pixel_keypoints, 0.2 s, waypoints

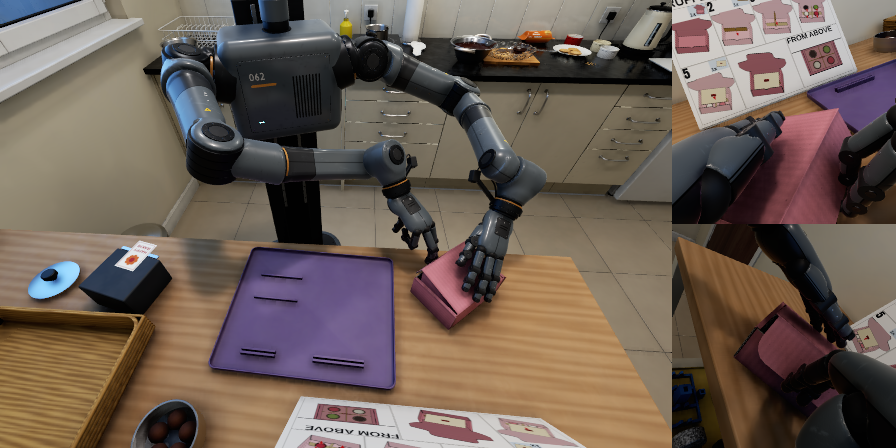R 191 45 751, 3 72 69, 59 54 -60, 96, tips 17 -13 122, 29 106 124, 6 106 125, -13 40 67. L 287 85 705, -40 61 68, 17 -68 71, 28, tips 57 -104 74, 33 -142 97, 6 -153 100, -22 -144 97. Camera 1481, -1 -69 -73

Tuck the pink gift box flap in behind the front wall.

R583466494561507492597545482t500500500m500502499r500500500 L670512475622538480625559491t500500500i500500500m500504504r500501501
